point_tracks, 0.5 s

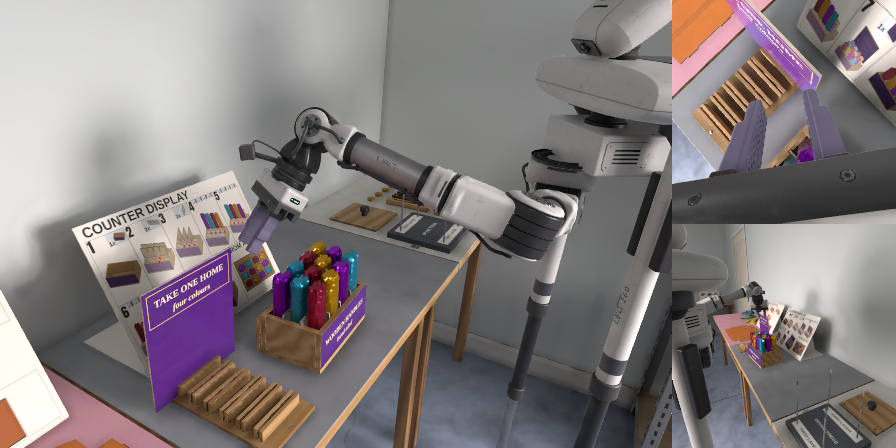R -149 30 840, -53 84 12, -46 -40 79, 32. Base. Camera 633, 3 -91 -40
0: (285.2, 181.6, 0.826)
1: (254.1, 246.8, 0.819)
2: (244.5, 234.0, 0.860)
base: (0.000, 0.000, 0.000)

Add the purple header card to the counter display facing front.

0: (233.6, 175.3, 0.799)
1: (214.7, 247.4, 0.778)
2: (194.8, 237.6, 0.806)
